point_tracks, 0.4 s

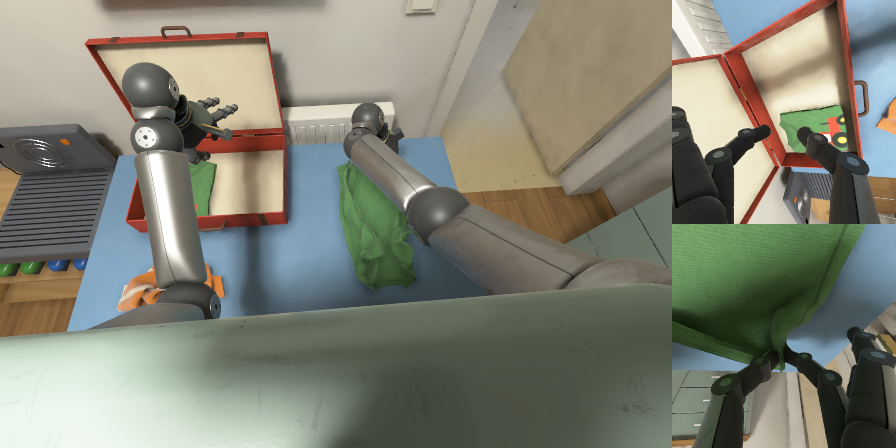R 179 -190 912, 44 25 86, -31 -86 41, 1, tips 0 -13 145, 23 77 145, 0 5 147, -23 87 141. L -298 -186 706, -3 11 99, -35 93 -12, 30, tips 0 25 145, 23 -103 129, 0 -23 146, -23 -103 129. Base. Head -5 64. Camera 804, 0 -44 -90
0: (381.6, 141.7, 0.809)
1: (395.2, 163.2, 0.908)
2: (392.5, 157.9, 0.916)
3: (0.000, -0.013, 0.145)
4: (0.023, 0.077, 0.145)
5: (0.000, 0.005, 0.147)
6: (-0.023, 0.087, 0.141)
10: (184.4, 121.0, 0.587)
11: (204.1, 153.6, 0.704)
12: (212.7, 134.5, 0.709)
13: (0.000, 0.025, 0.145)
14: (0.023, -0.103, 0.129)
15: (0.000, -0.023, 0.146)
16: (-0.023, -0.103, 0.129)
base: (0.000, 0.000, 0.000)
head: (-0.083, 1.115)

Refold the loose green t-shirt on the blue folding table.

0: (365.8, 149.1, 0.819)
1: (386.1, 163.3, 0.914)
2: (382.9, 158.5, 0.922)
3: (0.000, 0.003, 0.139)
4: (0.023, 0.077, 0.146)
5: (0.000, -0.018, 0.135)
6: (-0.023, 0.089, 0.140)
10: (184.4, 121.0, 0.587)
11: (204.1, 153.6, 0.703)
12: (212.6, 134.5, 0.709)
15: (0.000, -0.024, 0.146)
